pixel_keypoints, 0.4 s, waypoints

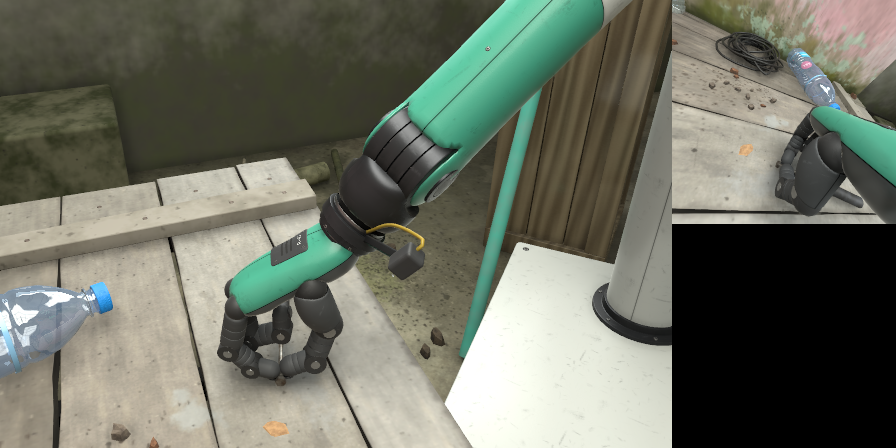R -58 153 695, 0 88 48, -100 -1 1, 0, tips 24 48 133, 28 66 136, 9 55 80. Camera 504, 0 -85 -53

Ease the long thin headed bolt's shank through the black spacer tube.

R439566512454712511435712511t501503499i501494497m500500501
